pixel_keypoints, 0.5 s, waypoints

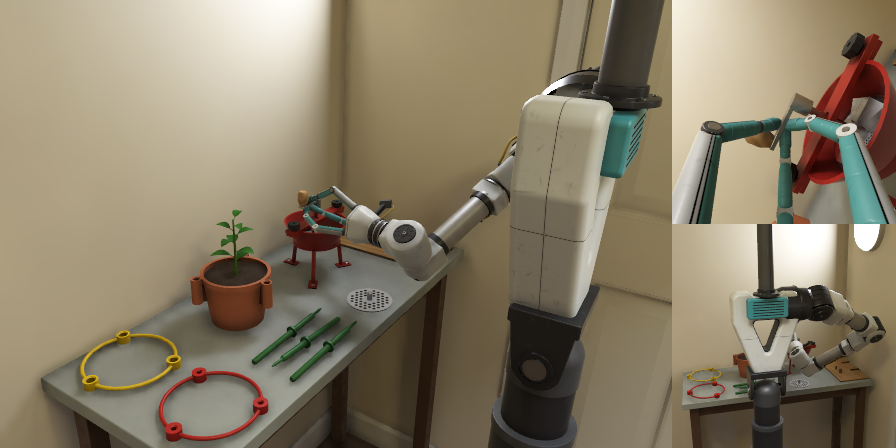R -63 -43 1364, -73 -29 62, -9 94 33, 1, tips 0 -10 198, 5 3 198, -3 4 199. Base. Camera 1488, 2 -92 -38

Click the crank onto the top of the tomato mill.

R509495501471465501472491506t500520492i477486489m523482486 B500500500
